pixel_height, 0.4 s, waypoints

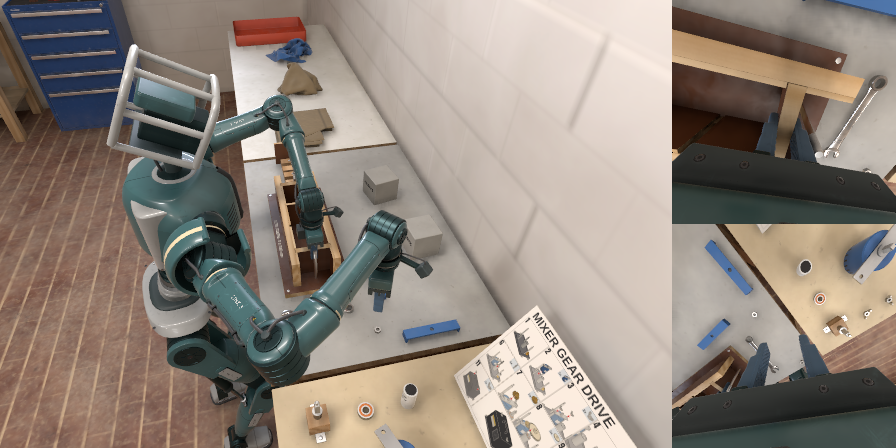R 103 772 597, 1 100 0, -20 0 -98, 42. L -64 966 920, 0 100 0, 22 0 -98, 17. Base. Camera 1065, 0 68 74, 100 -1 0

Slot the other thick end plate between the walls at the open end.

R379297293 L312252098500500500515 B500500500
